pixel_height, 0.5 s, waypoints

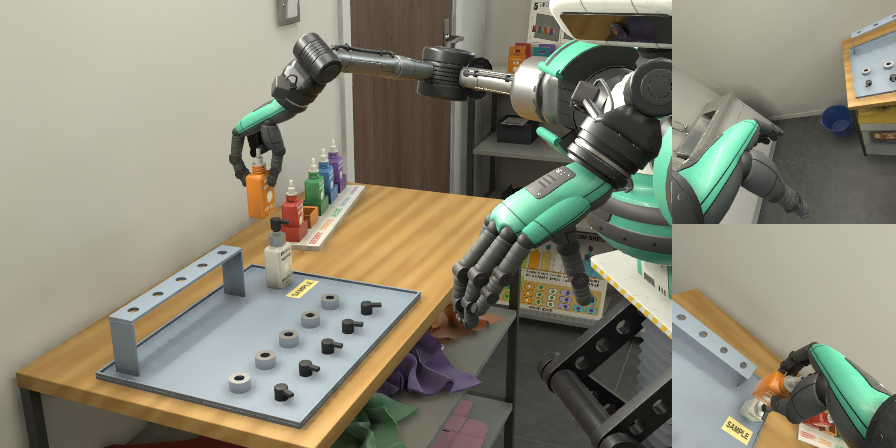R -139 428 1399, 0 100 0, -94 0 35, 26, tips 15 25 124, 23 67 125, 6 66 125, -10 43 56, -22 42 51. L 165 362 766, 0 100 0, 99 0 15, 96, tips 15 12 123, 21 -106 124, 4 -106 125, -13 -107 122, -28 -104 102. Base. Camera 636, -1 34 94, 100 3 0

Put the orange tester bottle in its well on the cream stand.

R275155209500496499485t503531489i498484495m500483493r500499500l501500500 L523298274 B500500500
